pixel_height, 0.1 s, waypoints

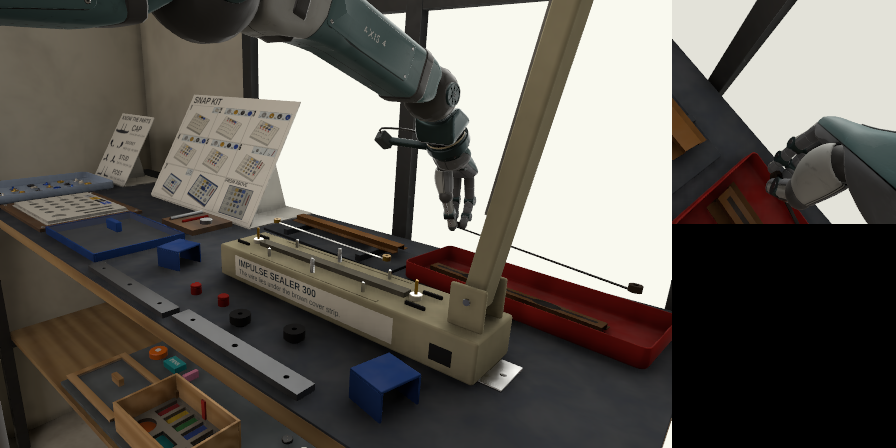R 207 218 775, 9 99 -5, 61 -1 79, 4, tips 16 37 124, 25 57 126, 6 56 125. Base. Camera 310, 1 28 96, 100 -3 0

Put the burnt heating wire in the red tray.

R455239058499500501496t501515495i497490497m500493496 B499500500
